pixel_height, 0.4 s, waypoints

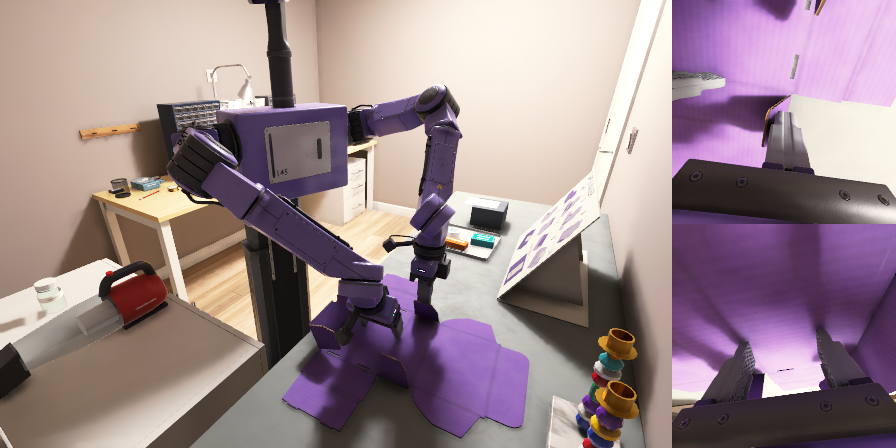R 90 515 596, 26 87 43, -86 0 52, 70. L 193 482 639, 0 100 0, 51 -1 86, 0. Base. Camera 535, -1 41 91, 100 2 0

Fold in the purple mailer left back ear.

R380328009500500500501 L419318021500500500500 B500500500
